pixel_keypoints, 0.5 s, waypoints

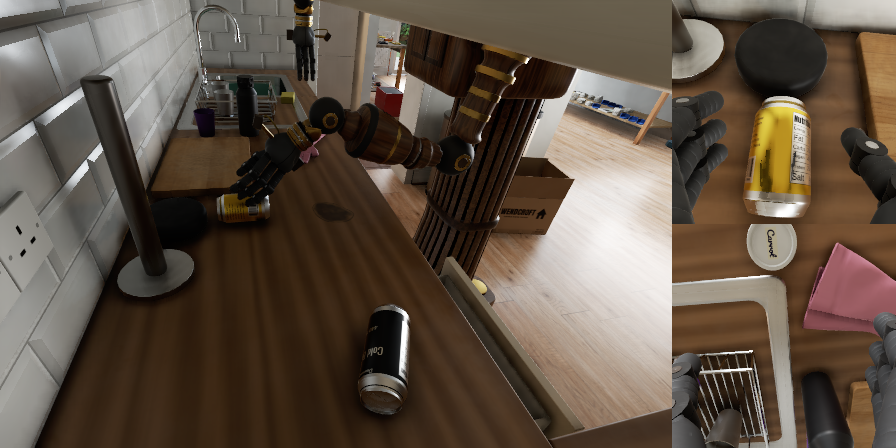R -120 -555 1236, -7 82 57, 23 57 -79, 126, tips 0 -75 145, 23 74 147, 0 74 147, -23 74 147. L -206 -94 758, -80 58 16, -25 -57 78, 89, tips 0 54 145, 23 -53 147, 0 -52 147, -23 -53 147. Camera 1374, 7 -82 -57

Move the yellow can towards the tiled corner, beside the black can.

R467216500 L448422539407453532408486549t500494500i500509500m500507500r500509500
